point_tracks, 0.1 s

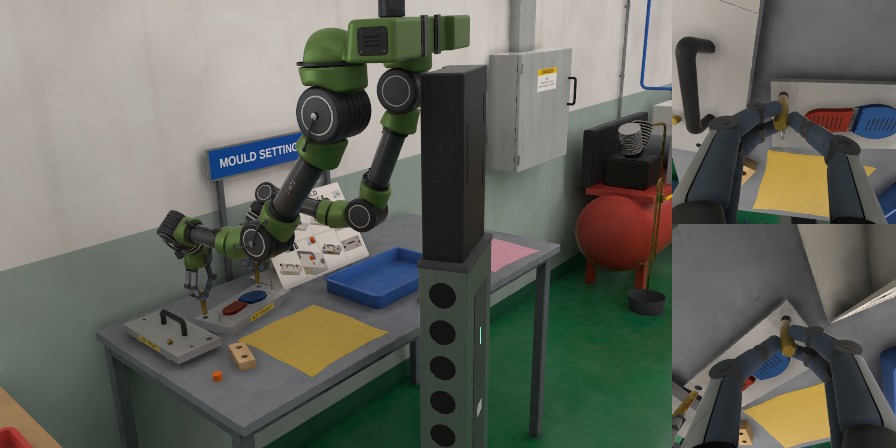R -261 136 2063, 6 95 30, 90 -18 39, 5, tips 0 -11 145, 12 13 146, -12 10 146. L -388 204 1861, 5 95 30, 57 -27 77, 5, tips 0 12 145, 12 -11 146, -12 -10 146. Base. Camera 833, -5 -95 -30
0: (250.7, 229.8, 2.027)
1: (250.8, 265.7, 2.059)
2: (258.1, 264.1, 2.068)
3: (0.000, -0.011, 0.145)
4: (0.012, 0.013, 0.146)
5: (-0.012, 0.010, 0.146)
10: (197.1, 254.2, 1.825)
11: (205.1, 291.3, 1.870)
12: (198.8, 294.3, 1.851)
13: (0.000, 0.012, 0.145)
14: (0.012, -0.011, 0.146)
15: (-0.012, -0.010, 0.146)
base: (0.000, 0.000, 0.000)

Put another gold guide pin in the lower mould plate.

0: (250.9, 233.2, 2.029)
1: (252.1, 268.8, 2.062)
2: (257.9, 267.5, 2.070)
3: (0.000, -0.004, 0.143)
4: (0.012, 0.006, 0.143)
5: (-0.012, 0.004, 0.144)
10: (197.7, 257.5, 1.827)
11: (204.7, 294.8, 1.870)
12: (199.6, 297.3, 1.855)
13: (0.000, 0.004, 0.142)
14: (0.012, -0.002, 0.143)
15: (-0.012, -0.004, 0.145)
